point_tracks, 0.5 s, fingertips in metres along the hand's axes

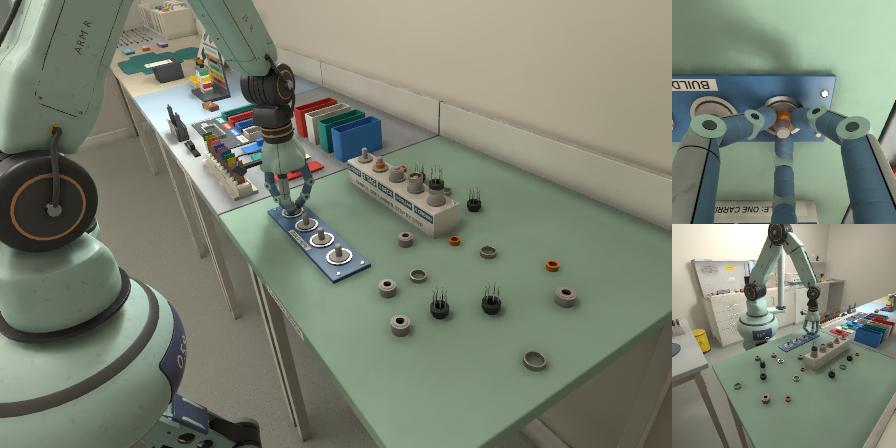R -92 -40 948, 11 83 55, 0 -55 83, 15, tips 0 -17 145, 13 8 145, -13 7 145. Base. Camera 497, -11 -83 -54
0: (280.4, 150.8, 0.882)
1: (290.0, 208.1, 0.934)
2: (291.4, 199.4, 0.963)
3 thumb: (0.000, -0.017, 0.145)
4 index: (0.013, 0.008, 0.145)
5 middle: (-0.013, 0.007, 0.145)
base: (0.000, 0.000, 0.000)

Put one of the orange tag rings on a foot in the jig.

0: (280.3, 150.7, 0.882)
1: (289.8, 208.8, 0.931)
2: (291.5, 198.6, 0.965)
3 thumb: (0.000, -0.020, 0.145)
4 index: (0.016, 0.009, 0.145)
5 middle: (-0.016, 0.009, 0.145)
